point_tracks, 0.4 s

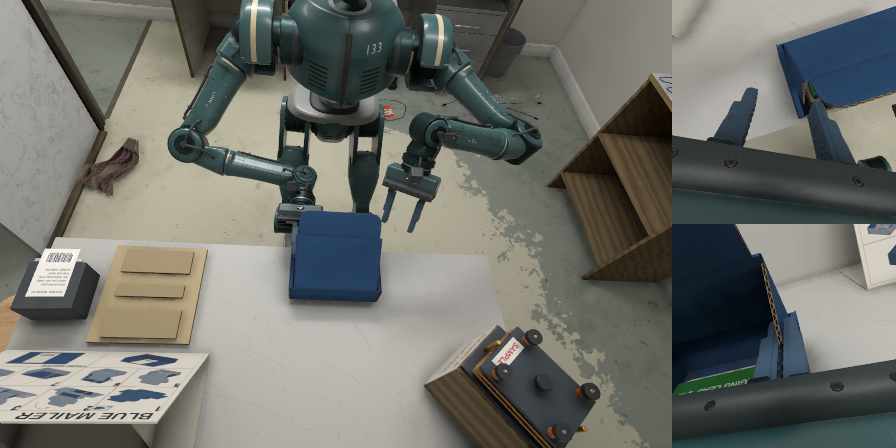R -93 66 889, -4 88 -48, -100 -6 -4, 2. L 141 -5 838, -22 89 40, -88 -36 32, 52. Base. Camera 1687, 10 -52 -85
0: (300.3, 207.4, 0.946)
1: (300.8, 250.8, 0.889)
2: (291.5, 250.2, 0.888)
10: (414.1, 170.4, 0.790)
11: (383.0, 215.1, 0.849)
12: (412.5, 226.6, 0.826)
base: (0.000, 0.000, 0.000)

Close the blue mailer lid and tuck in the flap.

0: (300.3, 207.6, 0.947)
1: (300.4, 250.8, 0.889)
2: (291.9, 250.3, 0.888)
10: (382.2, 176.8, 0.705)
11: (360.2, 206.4, 0.815)
12: (372.5, 231.3, 0.773)
